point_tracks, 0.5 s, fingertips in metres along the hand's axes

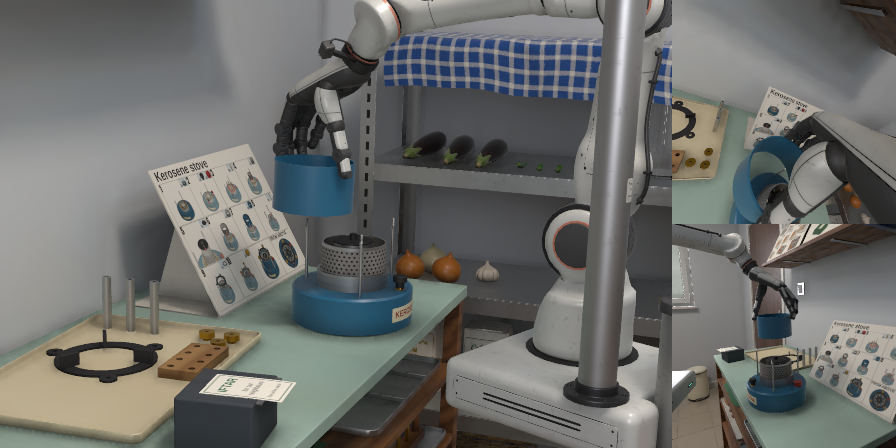R -40 -108 1908, -5 98 21, -69 -18 70, 135, tips 20 -14 176, 30 143 177, 6 143 178, -17 136 173, -39 136 152. Base. Camera 607, 2 -98 -21
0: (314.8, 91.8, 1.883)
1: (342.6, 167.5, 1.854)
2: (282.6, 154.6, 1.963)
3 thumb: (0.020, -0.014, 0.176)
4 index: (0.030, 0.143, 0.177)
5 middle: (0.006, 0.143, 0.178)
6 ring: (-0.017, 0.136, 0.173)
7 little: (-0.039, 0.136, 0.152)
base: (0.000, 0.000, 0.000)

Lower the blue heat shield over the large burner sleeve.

0: (352.2, 123.5, 1.957)
1: (376.8, 196.0, 1.934)
2: (323.2, 183.2, 2.033)
3 thumb: (0.022, 0.013, 0.181)
4 index: (0.029, 0.126, 0.180)
5 middle: (0.006, 0.132, 0.178)
6 ring: (-0.018, 0.135, 0.173)
